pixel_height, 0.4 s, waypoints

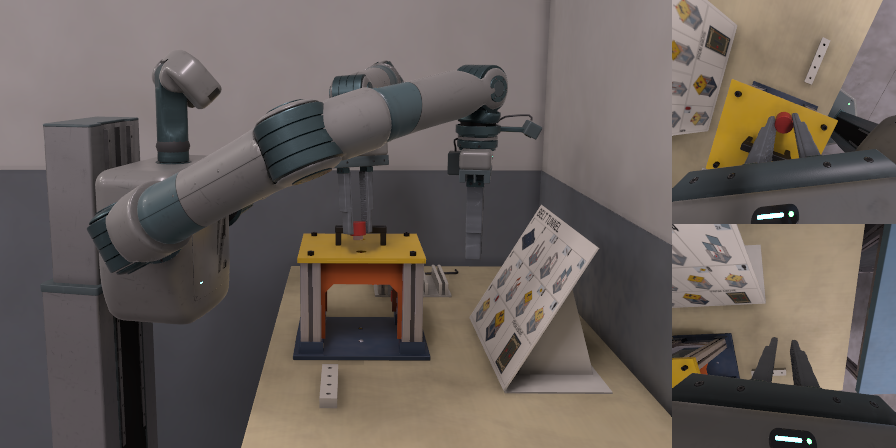R 223 303 1302, 0 100 1, -21 1 -98, 24. L 42 323 1577, 5 99 -10, -88 -1 -48, 30. Base. Camera 580, 0 20 98, 100 0 0

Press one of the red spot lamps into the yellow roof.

R473248278 L364234239500500499470 B500500500
